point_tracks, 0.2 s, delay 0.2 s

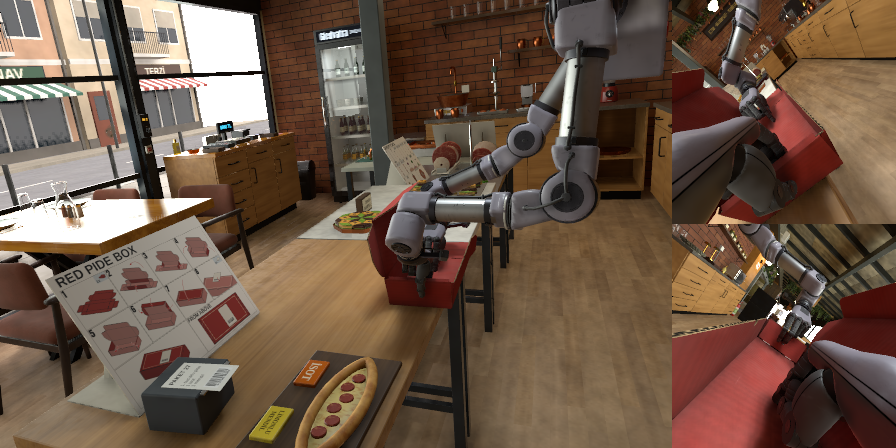R 281 125 1391, -9 98 -15, -44 -18 -88, 0, tips 21 44 80, 20 48 125, 5 43 74, -11 40 66, -27 37 60. L 213 160 1181, 8 92 39, -35 40 -85, 17, tips 15 -32 123, 22 -64 123, 5 -65 122, -12 -43 56, -28 -40 50. Base. Camera 1339, -11 -96 -27
0: (435.4, 225.3, 1.409)
1: (433.7, 266.8, 1.399)
2: (431.9, 266.1, 1.382)
3: (0.021, 0.044, 0.080)
4: (0.020, 0.048, 0.125)
5: (0.005, 0.043, 0.074)
6: (-0.011, 0.040, 0.066)
7: (-0.027, 0.037, 0.060)
10: (421.5, 244.3, 1.134)
11: (420.7, 292.5, 1.165)
12: (423.7, 284.7, 1.197)
13: (0.015, -0.032, 0.123)
14: (0.022, -0.064, 0.123)
15: (0.005, -0.065, 0.122)
16: (-0.012, -0.043, 0.056)
17: (-0.028, -0.040, 0.050)
base: (0.000, 0.000, 0.000)

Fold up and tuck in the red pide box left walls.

0: (437.5, 229.1, 1.411)
1: (435.6, 270.5, 1.404)
2: (433.8, 270.0, 1.387)
4: (0.019, 0.026, 0.113)
5: (0.005, 0.044, 0.074)
7: (-0.027, 0.037, 0.059)
10: (422.9, 248.9, 1.142)
11: (421.7, 296.9, 1.169)
12: (423.6, 292.9, 1.189)
13: (0.019, -0.061, 0.110)
14: (0.021, -0.049, 0.120)
15: (0.005, -0.052, 0.118)
